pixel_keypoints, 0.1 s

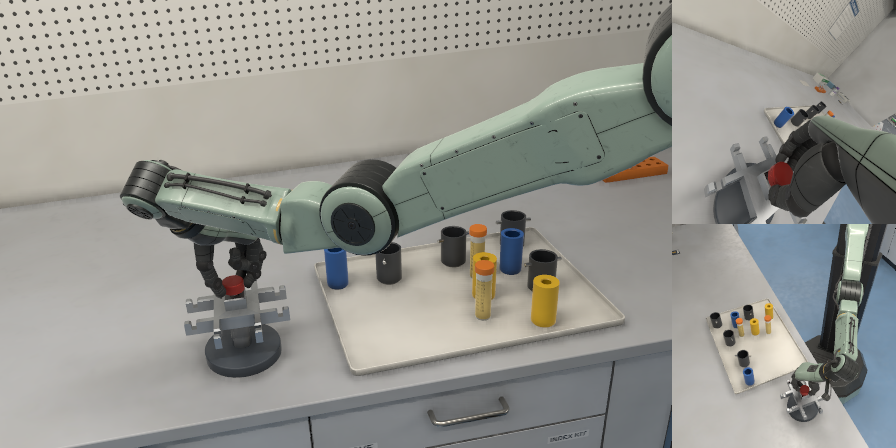R -182 101 1197, 7 88 46, 71 -37 59, 31, tips 19 31 149, 31 81 149, 8 81 150, -13 52 68. Base. Camera 1686, -7 -88 -46

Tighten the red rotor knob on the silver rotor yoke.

R386493500387591503404577497t500502499i499499500m500499500r500499500
